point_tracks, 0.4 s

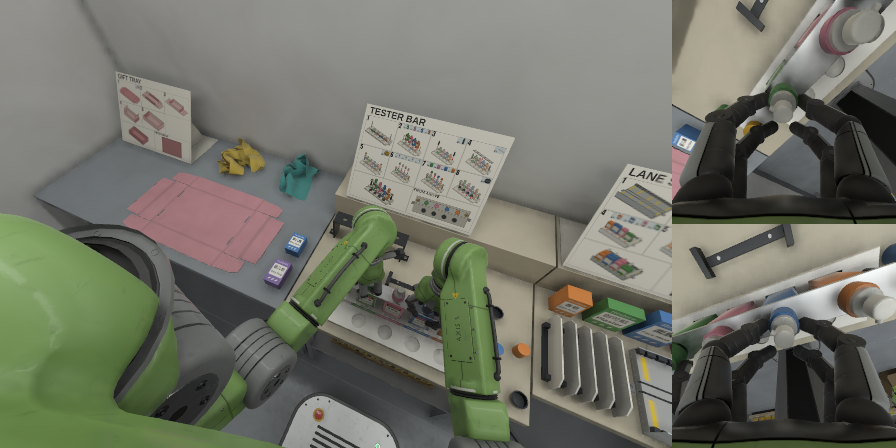R 226 223 714, 0 61 79, 76 52 -40, 30, tips 19 -23 148, 18 24 148, -18 19 147, -18 -17 147. L 75 162 758, 1 61 80, 24 77 -59, 28, tips 18 20 148, 18 -23 149, -18 -14 147, -18 15 147. Base. Camera 847, 0 -61 -80
0: (438.4, 291.5, 0.618)
1: (415.9, 305.0, 0.724)
2: (433.5, 317.7, 0.704)
3: (0.019, -0.023, 0.148)
4: (0.018, 0.024, 0.148)
5: (-0.018, 0.019, 0.147)
6: (-0.018, -0.017, 0.147)
10: (366.9, 260.9, 0.662)
11: (365.8, 291.3, 0.744)
12: (360.5, 275.4, 0.772)
13: (0.018, 0.020, 0.148)
14: (0.018, -0.023, 0.149)
15: (-0.018, -0.014, 0.147)
16: (-0.018, 0.015, 0.147)
base: (0.000, 0.000, 0.000)

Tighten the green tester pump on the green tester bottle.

0: (437.1, 290.3, 0.621)
1: (418.8, 305.5, 0.723)
2: (428.1, 314.6, 0.709)
3: (0.019, 0.016, 0.126)
4: (0.018, -0.027, 0.115)
5: (-0.018, -0.027, 0.117)
6: (-0.018, 0.028, 0.116)
10: (366.7, 259.5, 0.666)
11: (363.6, 287.2, 0.752)
12: (362.2, 277.0, 0.770)
13: (0.018, -0.016, 0.125)
14: (0.018, 0.028, 0.113)
15: (-0.018, 0.027, 0.117)
16: (-0.018, -0.025, 0.118)
